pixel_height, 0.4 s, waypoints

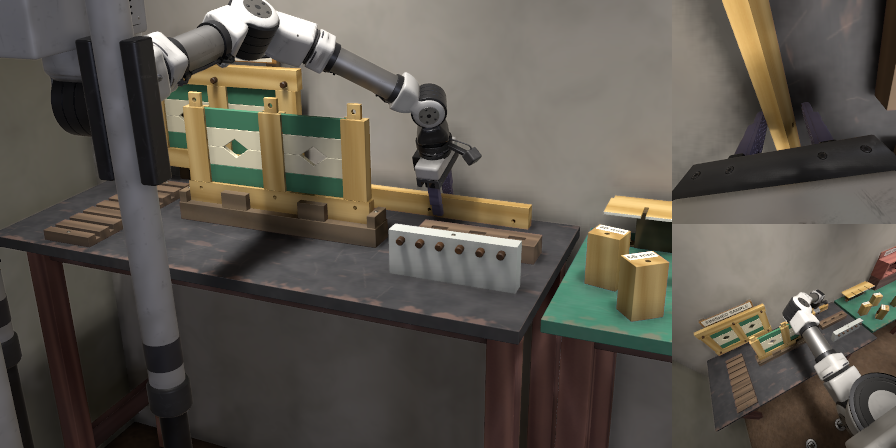R 188 593 1596, 15 95 29, -44 33 -84, 49. Base. Camera 630, -2 37 93, 100 4 0

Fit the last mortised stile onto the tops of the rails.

R442199038500500500451 B500500500
